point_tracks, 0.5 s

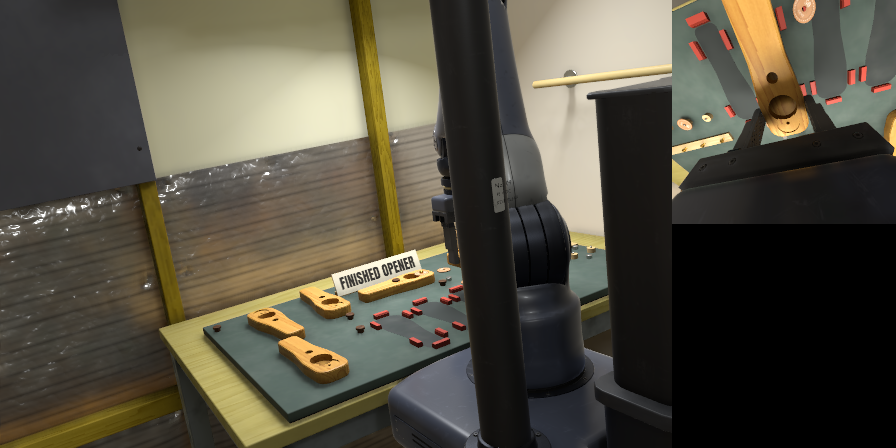R 254 56 1172, 15 97 20, -88 22 -43, 58. Base. Camera 437, -15 -97 -20
0: (460.0, 191.2, 1.149)
1: (482.4, 247.2, 1.189)
2: (450.9, 257.1, 1.156)
base: (0.000, 0.000, 0.000)

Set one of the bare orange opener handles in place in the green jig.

0: (462.1, 217.4, 1.157)
1: (482.5, 272.3, 1.197)
2: (455.3, 281.8, 1.168)
